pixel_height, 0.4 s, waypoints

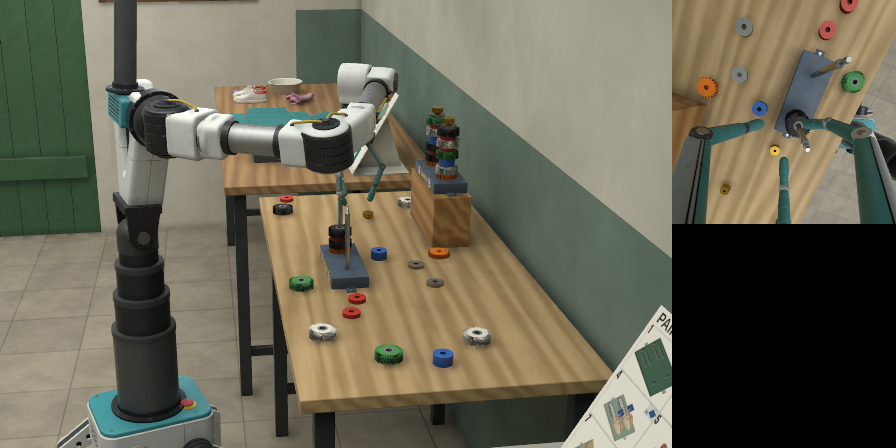R 42 747 2236, 0 100 0, -100 0 3, 68, tips 0 -41 200, 35 20 199, -35 20 199. Base. Camera 917, 0 34 94, 100 0 0

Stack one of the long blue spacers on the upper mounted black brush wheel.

R378238052500492500501t500501500i500501500m500500500 B500500500
